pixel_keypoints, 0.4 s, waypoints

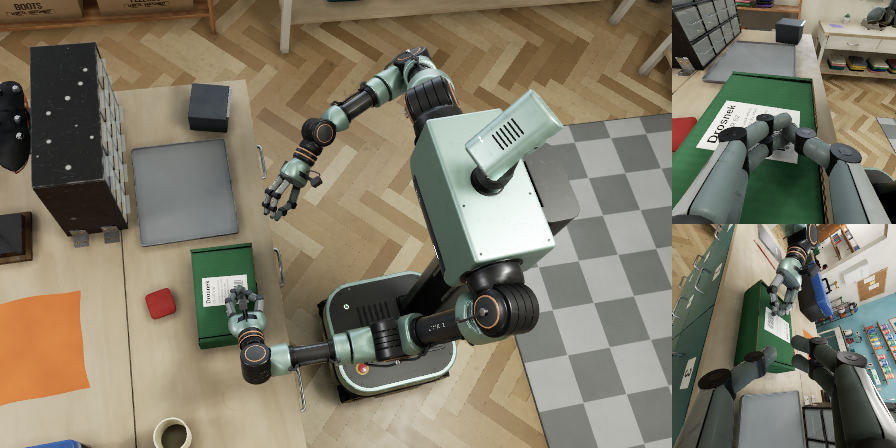R -155 -28 1592, -47 88 -4, -45 -28 -85, 15, tips 0 -17 145, 12 16 147, -12 16 146. L -241 174 1591, -26 -60 75, 96 -18 20, 0, tips 0 7 143, 12 0 145, -12 -1 145. Base. Camera 1652, 11 -39 -91

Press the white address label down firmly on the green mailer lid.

R461420500t500499500i500500500m500500500 L410643511409591511399593510t500497498i500504499m500503498 B500500500
